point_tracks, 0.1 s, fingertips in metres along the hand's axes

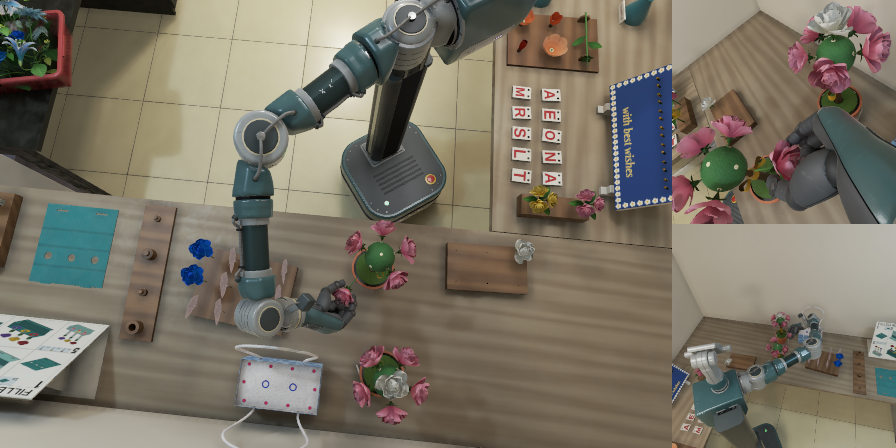R 23 149 953, 48 -50 72, 59 79 16, 13, tips 16 26 124, 16 65 125, 6 44 65, -10 41 57, -22 41 52. Base. Camera 1238, 0 -22 -97
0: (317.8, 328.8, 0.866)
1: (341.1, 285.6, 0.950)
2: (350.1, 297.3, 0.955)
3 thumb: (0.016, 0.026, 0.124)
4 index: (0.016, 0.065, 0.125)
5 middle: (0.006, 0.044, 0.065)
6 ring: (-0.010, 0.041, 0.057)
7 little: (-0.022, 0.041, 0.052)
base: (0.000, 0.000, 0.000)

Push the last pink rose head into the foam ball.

0: (319.9, 320.6, 0.864)
1: (347.1, 284.3, 0.952)
2: (352.0, 292.0, 0.955)
3 thumb: (0.016, 0.030, 0.123)
4 index: (0.016, 0.061, 0.124)
6 ring: (-0.011, 0.041, 0.057)
7 little: (-0.021, 0.040, 0.052)
